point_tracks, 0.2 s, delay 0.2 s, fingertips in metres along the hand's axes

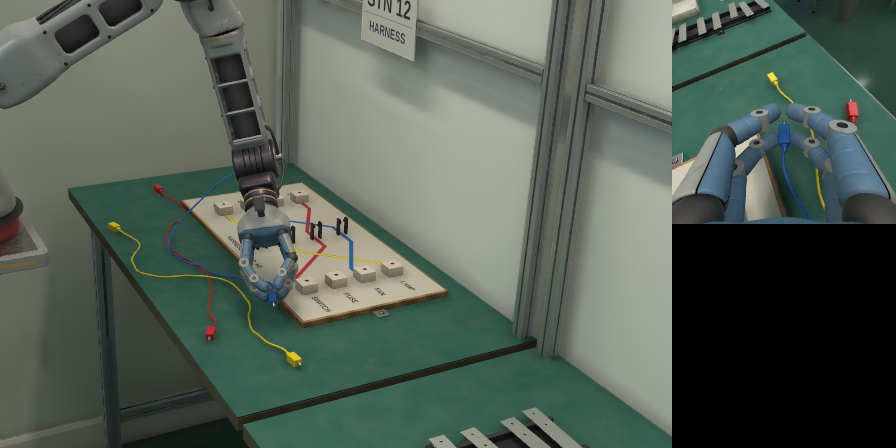R -110 107 1651, 14 87 -47, -99 13 -6, 4, tips 18 -10 147, 18 10 147, -18 13 148, -18 -13 148. Base. Camera 817, 4 -92 -39
0: (262.7, 224.4, 1.707)
1: (277.4, 285.4, 1.652)
2: (263.3, 287.3, 1.651)
3 thumb: (0.018, -0.010, 0.147)
4 index: (0.018, 0.010, 0.147)
5 middle: (-0.018, 0.013, 0.148)
6 ring: (-0.018, -0.013, 0.148)
base: (0.000, 0.000, 0.000)

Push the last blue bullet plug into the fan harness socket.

0: (261.9, 205.5, 1.677)
1: (287.0, 269.7, 1.652)
2: (273.3, 273.6, 1.652)
5 middle: (-0.018, 0.005, 0.144)
6 ring: (-0.018, -0.005, 0.145)
